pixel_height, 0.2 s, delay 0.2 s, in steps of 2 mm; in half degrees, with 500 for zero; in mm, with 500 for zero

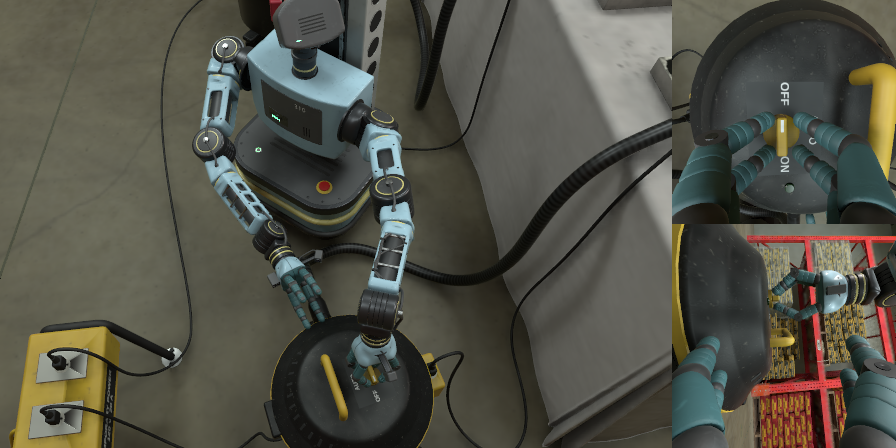R -30 1222 513, 48 -9 -87, -6 -100 7, 112, tips 19 -68 131, 19 66 131, -19 66 131, -19 -67 130. L 100 1211 364, 1 97 -24, -95 -7 -32, 16, tips 19 16 131, 19 -16 131, -19 -16 131, -19 16 131. Camera 1664, 2 86 51, 100 -2 0

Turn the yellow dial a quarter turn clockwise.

R310307219499500497500t499498498i500500500m500500500r500486493 L370372225500500500484t500491498i500512497m500510497r500488497
